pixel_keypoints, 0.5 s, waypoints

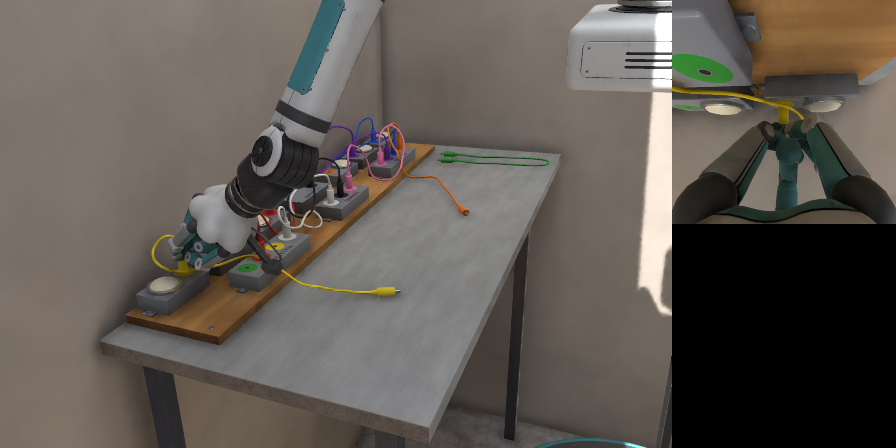R -226 48 966, -64 53 56, -77 -43 -47, 20, tips 0 22 113, -5 5 130, 3 10 145, 15 -16 87, -12 1 146. Base. Camera 473, -5 -92 -38

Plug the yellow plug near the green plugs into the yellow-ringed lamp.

R394482501364553502339536499t500501502i490499489m506504501r497499506l496497501 B500500499
